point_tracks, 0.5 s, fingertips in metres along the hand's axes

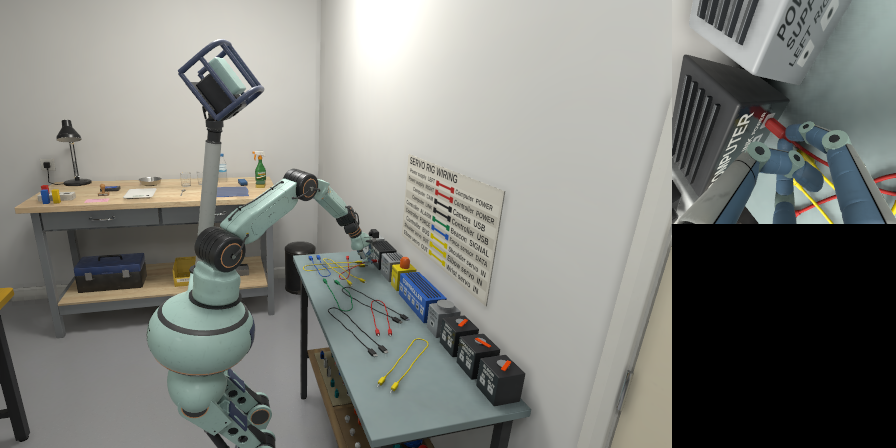R 158 163 1903, 47 79 40, -85 53 -5, 17, tips 0 28 101, 8 6 144, -9 6 144. Base. Camera 795, 3 -95 -32
0: (358.1, 238.7, 1.855)
1: (373.3, 257.0, 1.904)
2: (366.5, 261.3, 1.902)
3 thumb: (0.000, 0.028, 0.101)
4 index: (0.008, 0.006, 0.144)
5 middle: (-0.009, 0.006, 0.144)
base: (0.000, 0.000, 0.000)

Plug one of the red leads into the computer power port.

0: (359.8, 238.8, 1.857)
1: (375.1, 257.0, 1.906)
2: (368.2, 261.4, 1.904)
4 index: (-0.011, -0.002, 0.132)
5 middle: (0.011, -0.002, 0.132)
